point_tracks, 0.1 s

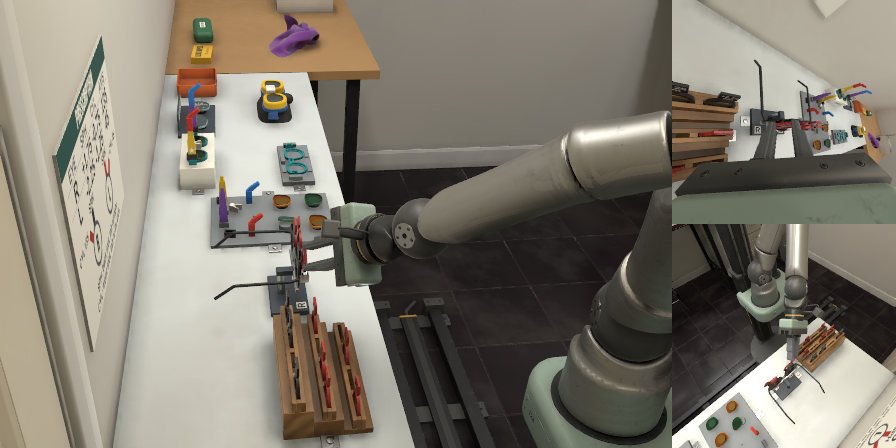R -35 48 1101, -65 19 74, -8 -98 18, 21. Camera 766, 3 -84 -54
0: (366.4, 241.4, 1.013)
1: (312.7, 268.6, 1.098)
2: (310.8, 241.5, 1.105)

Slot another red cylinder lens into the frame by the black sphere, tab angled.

0: (366.2, 246.7, 1.018)
1: (312.6, 270.2, 1.104)
2: (311.2, 249.6, 1.110)
